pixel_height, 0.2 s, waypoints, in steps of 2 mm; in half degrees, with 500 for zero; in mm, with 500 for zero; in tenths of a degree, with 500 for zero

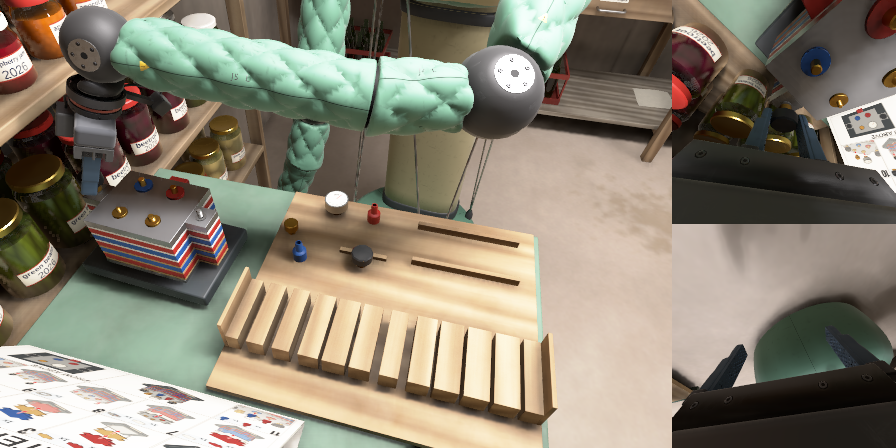R -107 1243 956, 45 87 20, -10 -18 98, 110. L -372 446 499, -39 91 -15, 35 0 -94, 34. Base. Camera 1441, 0 74 67, 100 1 0

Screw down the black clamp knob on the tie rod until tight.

R307259099500500500500 L089177498500548500495 B500500500
